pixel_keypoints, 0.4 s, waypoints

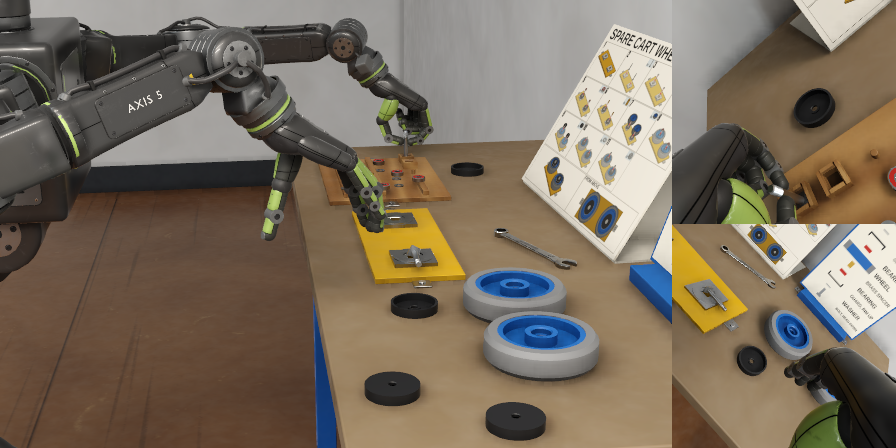R -19 0 1234, 2 95 30, 94 -12 32, 96, tips 15 -12 123, 21 106 124, 4 106 125, -13 107 122, -28 104 102. L 129 -141 1992, 2 95 30, -100 4 -8, 0, tips 17 -35 107, 19 -55 109, 7 -44 74, -10 -41 66, -21 -39 60. Base. Camera 508, -2 -95 -31

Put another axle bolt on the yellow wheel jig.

L569282499561379499575379499t500494496i501506496m500500495r500500495l501499495
